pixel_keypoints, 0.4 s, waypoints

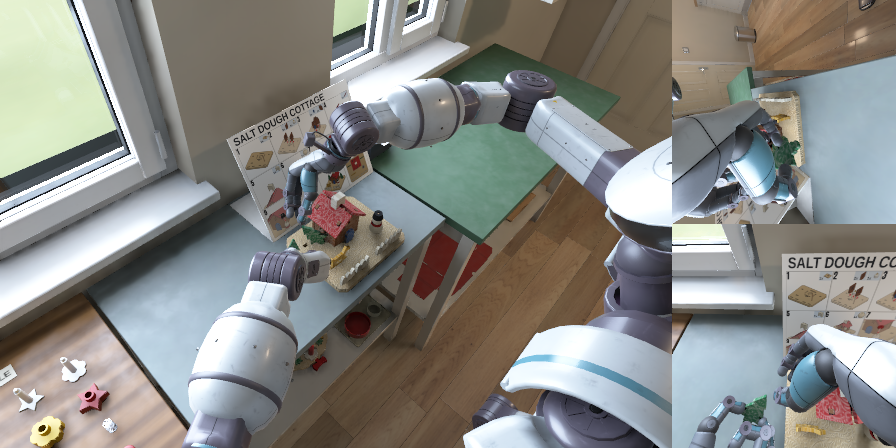R -90 -25 1011, -22 94 25, -53 -33 78, 21, tips 22 37 153, 30 79 155, 6 78 154. L -100 84 1009, -44 -13 89, -89 -1 -45, 21, tips 24 -29 133, 26 -87 136, 9 -54 83. Base. Camera 926, 6 -66 -75

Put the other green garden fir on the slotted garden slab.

R472404505462482476454477486t500500500i500501499m500500500 L468568493446533493456537487t500497499i501504499m500499499 B500500500
